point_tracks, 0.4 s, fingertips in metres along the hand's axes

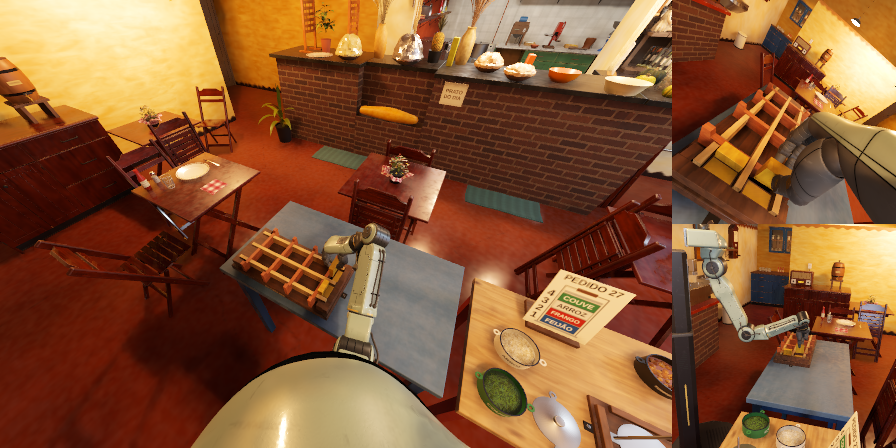R -7 158 889, -6 67 74, -88 -39 28, 16, tips 19 38 148, 30 73 150, 8 74 150, -14 52 67. Base. Head -7 46. Camera 887, 0 -69 -72
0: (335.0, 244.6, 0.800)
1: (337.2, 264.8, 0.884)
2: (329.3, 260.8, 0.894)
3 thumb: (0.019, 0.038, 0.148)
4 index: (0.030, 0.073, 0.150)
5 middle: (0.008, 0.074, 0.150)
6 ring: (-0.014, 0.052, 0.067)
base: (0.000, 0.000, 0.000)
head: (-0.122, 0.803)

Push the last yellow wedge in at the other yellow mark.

0: (335.2, 245.2, 0.802)
1: (335.2, 264.4, 0.888)
2: (330.6, 262.0, 0.894)
3 thumb: (0.021, 0.059, 0.141)
4 index: (0.029, 0.061, 0.146)
5 middle: (0.008, 0.065, 0.146)
6 ring: (-0.014, 0.051, 0.068)
